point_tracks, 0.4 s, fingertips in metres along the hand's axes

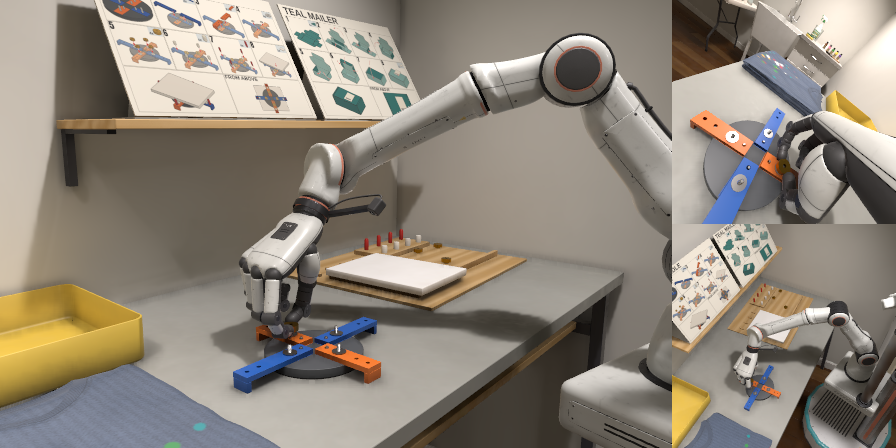R -78 178 893, 1 98 18, -66 14 -74, 2, tips 12 50 154, 37 82 157, 9 64 98, -14 59 89, -31 58 80. Base. Camera 358, 0 -98 -18
0: (285.2, 260.4, 0.872)
1: (292.0, 329.9, 0.901)
2: (282.2, 333.8, 0.885)
3 thumb: (0.012, 0.050, 0.154)
4 index: (0.037, 0.082, 0.157)
5 middle: (0.009, 0.064, 0.098)
6 ring: (-0.014, 0.059, 0.089)
7 little: (-0.031, 0.058, 0.080)
base: (0.000, 0.000, 0.000)

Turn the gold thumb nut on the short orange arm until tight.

0: (285.4, 260.4, 0.872)
1: (291.7, 330.1, 0.901)
2: (282.8, 333.6, 0.886)
3 thumb: (0.025, 0.052, 0.152)
4 index: (0.027, 0.080, 0.154)
5 middle: (0.009, 0.064, 0.097)
6 ring: (-0.014, 0.059, 0.088)
7 little: (-0.030, 0.058, 0.079)
